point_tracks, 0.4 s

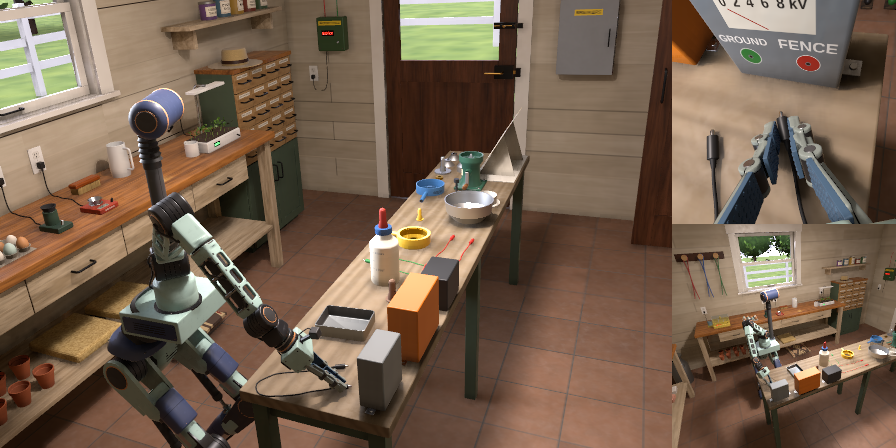R 6 421 1669, 69 63 34, 8 41 -91, 13. Base. Camera 1078, -7 -91 -40
0: (305.1, 355.9, 1.627)
1: (336.7, 377.3, 1.684)
2: (337.7, 385.1, 1.654)
base: (0.000, 0.000, 0.000)

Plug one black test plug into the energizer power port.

0: (304.8, 351.2, 1.627)
1: (336.6, 374.3, 1.677)
2: (337.2, 379.0, 1.659)
